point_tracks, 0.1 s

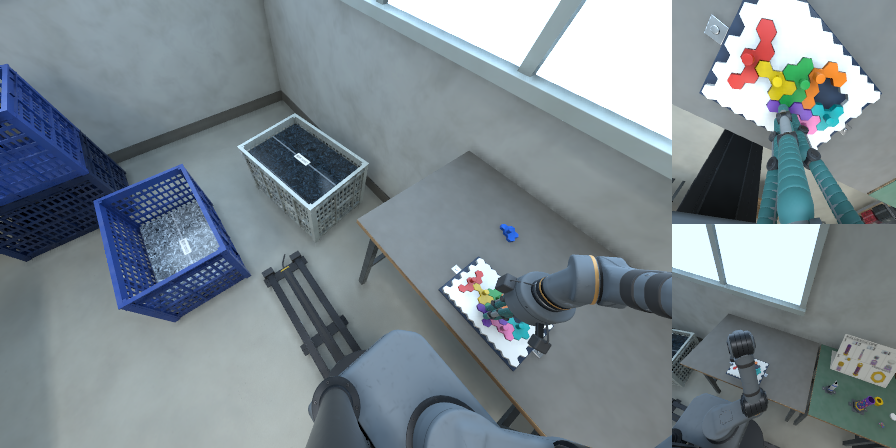R 420 241 635, 0 51 86, 90 -37 22, 12. Base. Camera 1504, 0 -51 -86
0: (520.7, 302.8, 0.532)
1: (486.2, 315.2, 0.632)
2: (495.2, 309.8, 0.639)
base: (0.000, 0.000, 0.000)

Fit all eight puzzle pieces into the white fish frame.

0: (520.7, 302.8, 0.532)
1: (484.8, 316.1, 0.631)
2: (496.6, 308.9, 0.640)
